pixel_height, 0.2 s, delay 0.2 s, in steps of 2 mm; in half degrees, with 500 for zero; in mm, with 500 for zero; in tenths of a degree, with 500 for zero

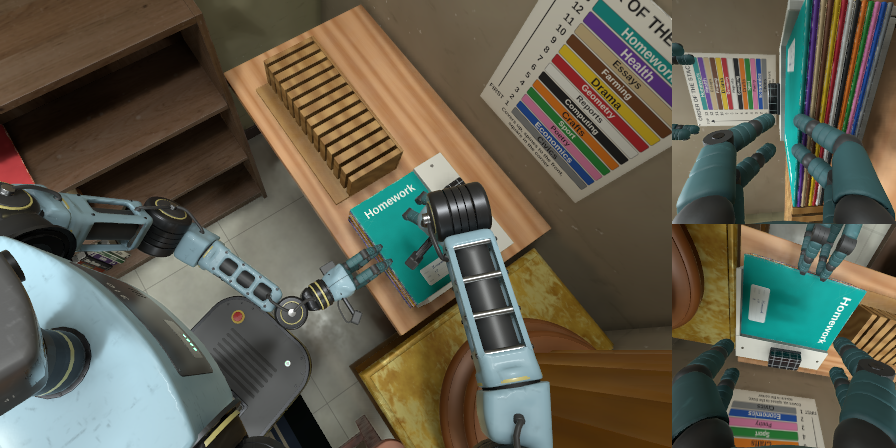R 210 685 214, 18 96 20, -75 0 66, 104, tips 18 -60 131, 19 60 131, -19 60 131, -19 -60 131. L 121 839 193, 84 7 53, -6 100 -5, 18, tips 18 17 131, 19 -17 131, -19 -17 131, -19 16 131. Base. Camera 1724, 3 95 31, 100 -3 0

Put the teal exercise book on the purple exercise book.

R439228519i500501500m500501500r500500500 L364255447504501501542t500521500i500479500m500479500r500524501 B500500500
